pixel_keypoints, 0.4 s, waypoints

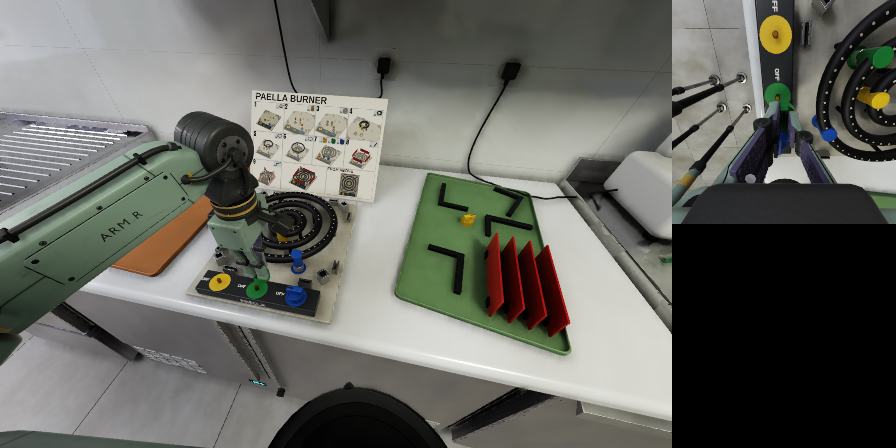R -149 81 476, 0 73 69, 22 -67 71, 9. Base. Head 11 43. Camera 488, 0 -73 -68

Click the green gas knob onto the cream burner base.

R397498494411573500417560487 B500500500 E499500
